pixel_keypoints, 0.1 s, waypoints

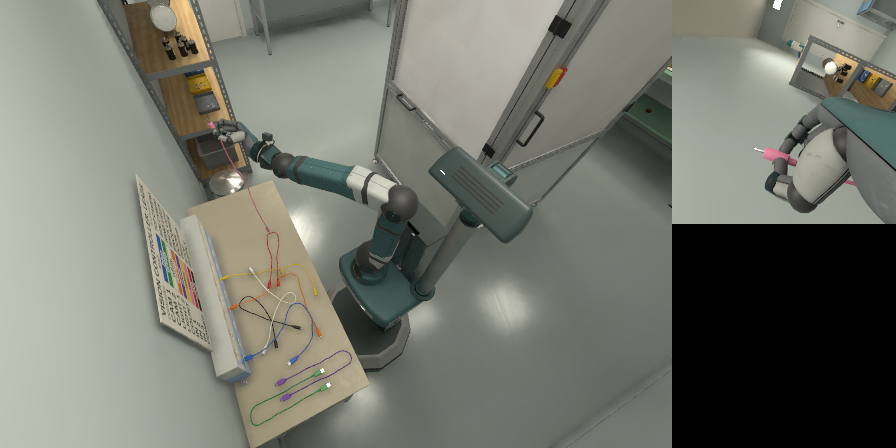R -363 -277 892, -92 -4 -38, -22 -75 62, 2, tips 18 34 106, 18 56 109, 7 45 63. Base. Camera 1283, 1 -54 -84

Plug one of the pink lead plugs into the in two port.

R417366499375359503375354497t501505497i502494496m500500500 B501500500
